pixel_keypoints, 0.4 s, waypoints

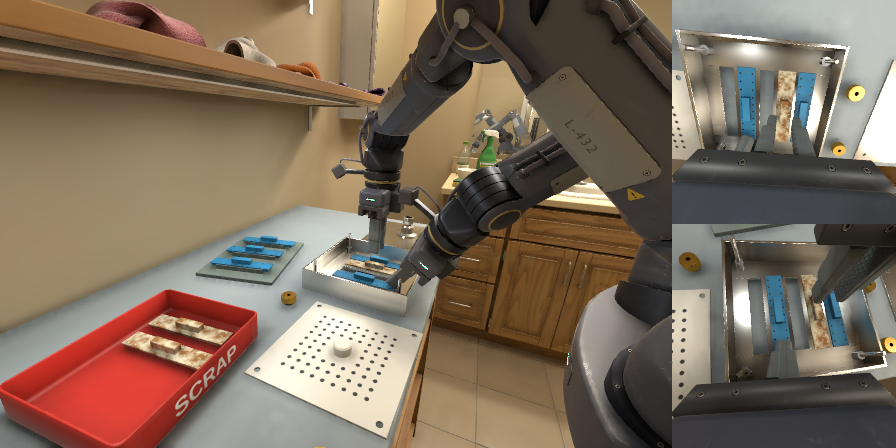R 109 103 571, -46 61 65, 49 -43 76, 0. L 83 43 636, -3 95 32, 44 -27 86, 20. Base. Camera 301, 3 -95 -31

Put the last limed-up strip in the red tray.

R601534508556594507560584507 L543457510 B500500500
